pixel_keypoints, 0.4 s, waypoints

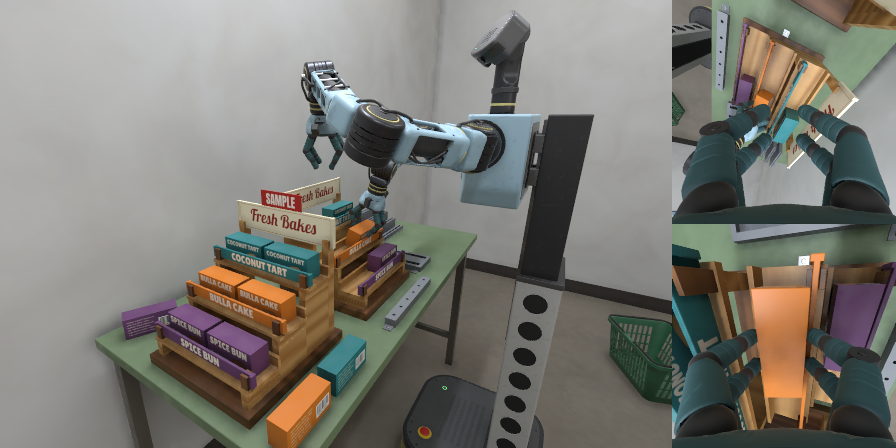R 97 12 1152, -25 86 45, 80 44 -41, 47, tips 18 -33 131, 19 31 131, -19 31 131, -19 -32 131. L -30 -172 932, 5 85 52, -98 -6 18, 28, tips 19 22 131, 19 -22 131, -19 -22 131, -19 22 131. Base. Camera 532, 0 -95 -31

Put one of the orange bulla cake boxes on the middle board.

R539452495519492497537508493t500498500i500502500m500502500r500498500 L485341500481406499496407501t500500500i500500500m500501500r500500500 B500500500
